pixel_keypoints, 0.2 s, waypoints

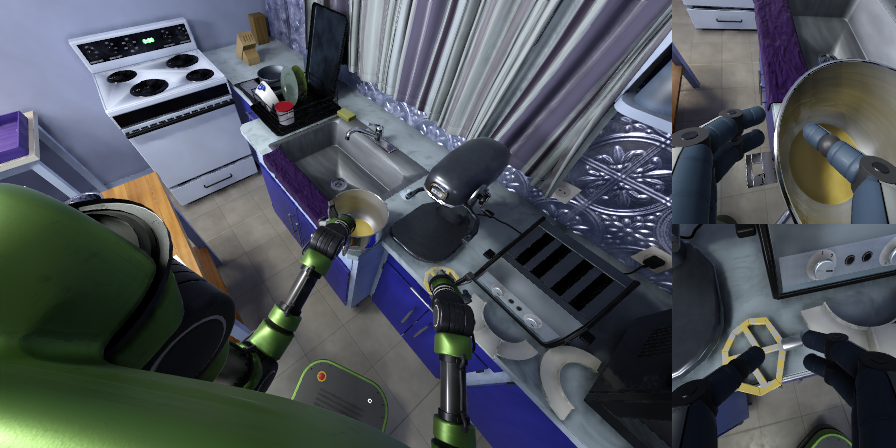R 381 201 778, 63 15 76, 45 73 -51, 33, tips 0 -26 146, 12 24 147, -12 24 147. L -13 -17 875, -25 -19 95, 92 -36 17, 33, tips 0 26 145, 12 -24 147, -12 -24 147. Base. Head 23 55. Camera 1786, 0 -58 -82

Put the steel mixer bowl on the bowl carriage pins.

R607596500612580503625606497t500499500i500501500m500501500 L504507526503491523487501521t500500500i500500500m500500500 B500500500
